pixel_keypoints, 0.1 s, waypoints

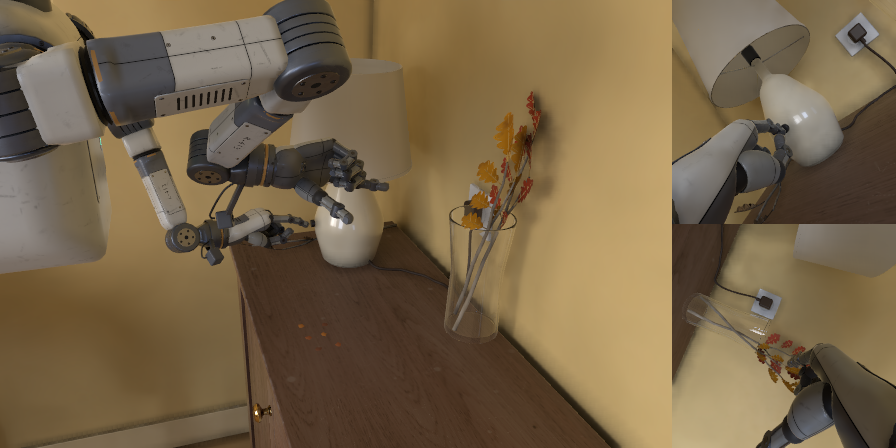R 41 -34 821, 85 45 -28, 47 -41 78, 72, tips 15 -12 123, 15 105 124, 6 43 74, -10 40 66, -21 39 60. L -111 45 1255, 63 49 60, -60 80 -2, 0, tips 33 -78 95, 29 -109 121, 6 -40 64, -10 -38 59, -22 -37 55. Camera 599, 0 -91 -41

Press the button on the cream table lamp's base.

R459411501514482503541447499t500501501i500500500m500500499r500500500l500501499 L414488501451534502456523502t500500500m500501500r500500501l500500501
